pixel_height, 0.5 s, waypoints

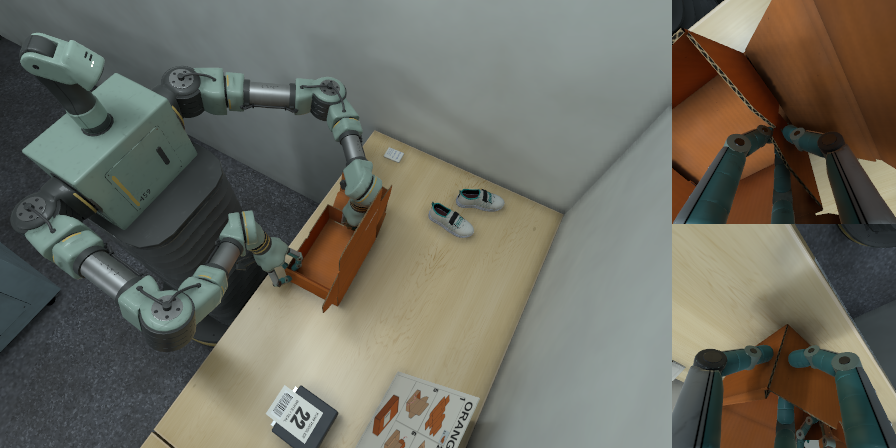R -170 1057 408, 37 92 -11, 23 3 97, 16, tips 0 -22 141, 11 8 138, -9 8 139. L 23 1064 552, -5 100 6, 52 -2 85, 0, tips 0 7 146, 5 -7 146, -5 -6 145. Base. Camera 1111, -3 88 47, 100 4 0

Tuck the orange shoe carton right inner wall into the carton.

R290271051500501501485t500506498i493495496m507493495 L356225047501500500507t500503500i507499501m492499501 B500500500
